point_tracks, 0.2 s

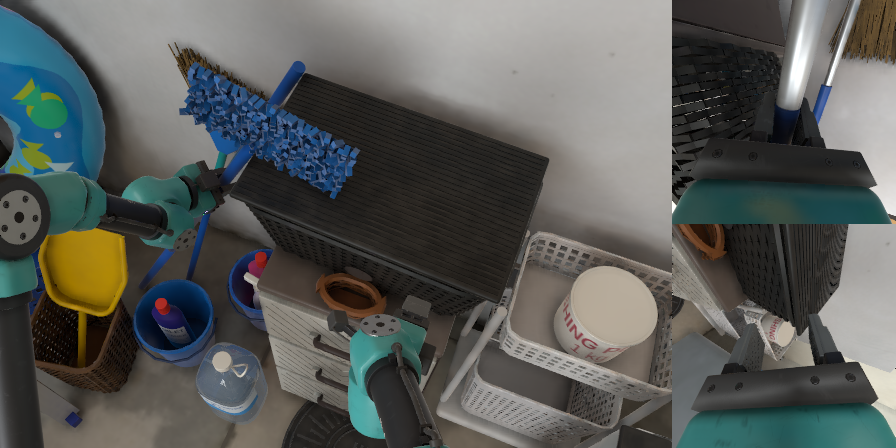R 117 153 997, 31 -38 87, 23 -86 -46, 56. L -222 -89 1321, 65 -28 71, -46 -89 7, 23. Camera 1227, 1 -49 -87
0: (392.3, 366.0, 0.892)
1: (403.5, 340.3, 1.014)
2: (417.4, 301.8, 0.979)
10: (179.4, 193.9, 1.236)
11: (222.5, 170.4, 1.323)
12: (231.9, 188.9, 1.320)

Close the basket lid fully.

0: (392.3, 365.9, 0.892)
1: (403.5, 340.2, 1.014)
2: (417.4, 301.7, 0.979)
10: (179.1, 193.8, 1.235)
11: (224.8, 175.2, 1.321)
12: (229.2, 183.8, 1.320)
